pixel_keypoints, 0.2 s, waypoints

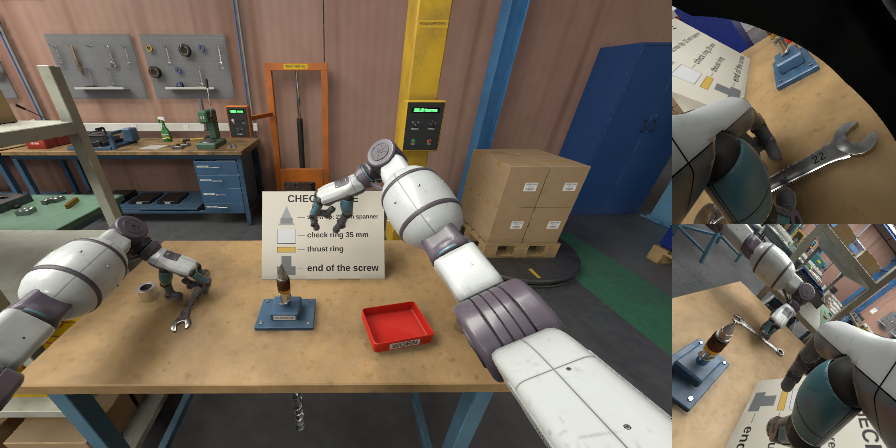R -27 6 774, -21 77 60, -98 -13 -17, 21, tips 21 29 153, 23 87 154, 8 54 93. L -447 224 821, 8 90 42, -99 13 -8, 23, tips 24 -28 134, 25 -88 135, 9 -54 93. Base. Camera 593, 0 -88 -47

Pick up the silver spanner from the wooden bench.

R498450498499503500482500498t500500500i500500500m500500500 L343561503347611504364607505t500500500i500500500m500500498 B500500500
